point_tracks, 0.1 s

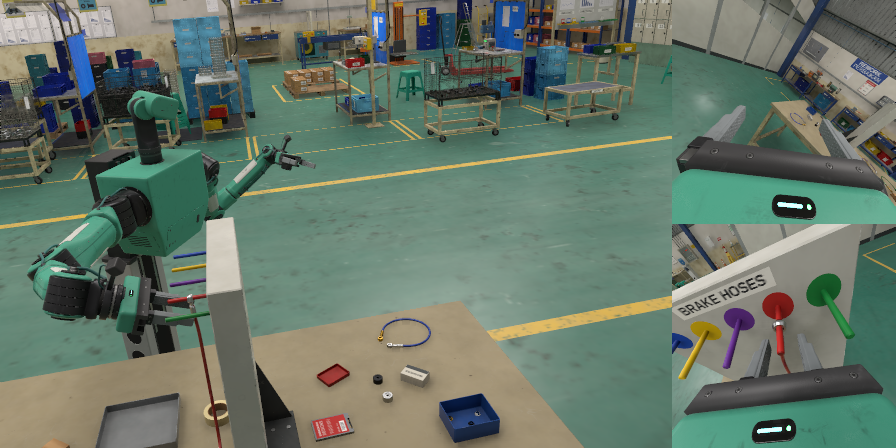R -283 167 1043, 91 20 37, 22 52 -83, 40. L -138 -255 2337, 75 28 -60, -62 -3 -78, 110. Base. Camera 1813, -7 -92 -39
0: (119.9, 301.4, 0.999)
1: (186.3, 300.5, 1.068)
2: (186.2, 321.0, 1.018)
10: (283.4, 157.4, 2.409)
11: (292.4, 161.5, 2.286)
12: (312.7, 165.0, 2.388)
base: (0.000, 0.000, 0.000)

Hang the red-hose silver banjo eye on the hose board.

0: (118.7, 301.4, 0.998)
1: (185.2, 300.4, 1.067)
2: (185.1, 320.9, 1.018)
